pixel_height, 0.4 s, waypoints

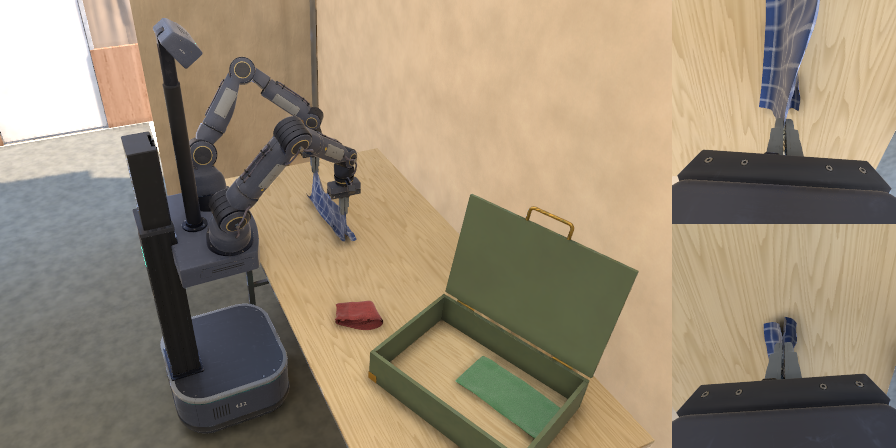R 28 1241 1791, 0 100 0, -93 0 -36, 2. L -84 1240 2079, 0 100 0, -93 0 -36, 2. Base. Camera 1387, 0 59 81, 100 0 0

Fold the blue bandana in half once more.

R357194202500499500498 L326155202500499500498 B500500500
